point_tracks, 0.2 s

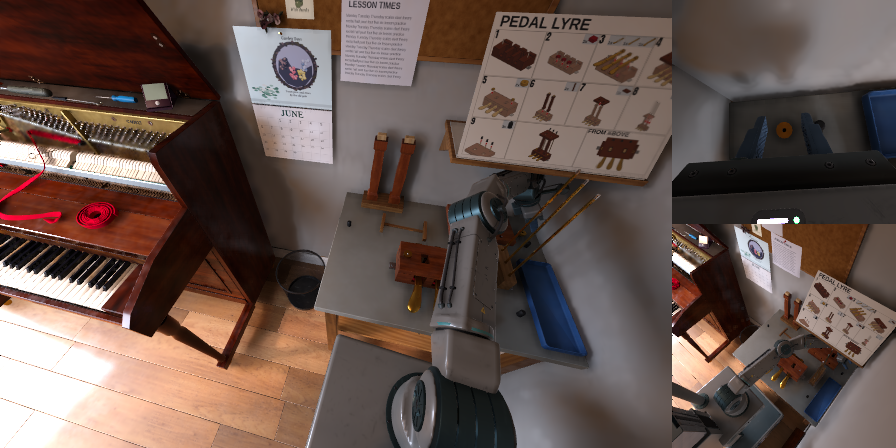R 704 -2 859, 56 64 54, -23 74 -64, 42. Base. Camera 721, 0 -65 -76
0: (527.1, 199.6, 0.795)
1: (528.8, 216.4, 0.879)
2: (533.9, 229.1, 0.840)
base: (0.000, 0.000, 0.000)

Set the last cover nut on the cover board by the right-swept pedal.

0: (525.9, 200.5, 0.799)
1: (527.7, 217.1, 0.883)
2: (532.7, 229.7, 0.844)
